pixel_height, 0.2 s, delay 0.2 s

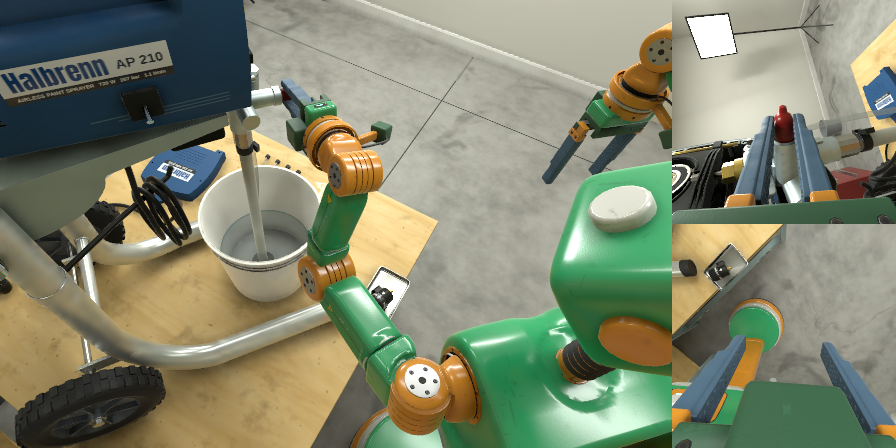R 426 497 467, 0 100 0, 97 0 24, 80. L -47 426 539, -41 22 89, 7 98 -21, 18. Camera 1023, 5 82 57, 100 -6 0

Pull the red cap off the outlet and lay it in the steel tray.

R573171526500500500500 L300091597500500500482
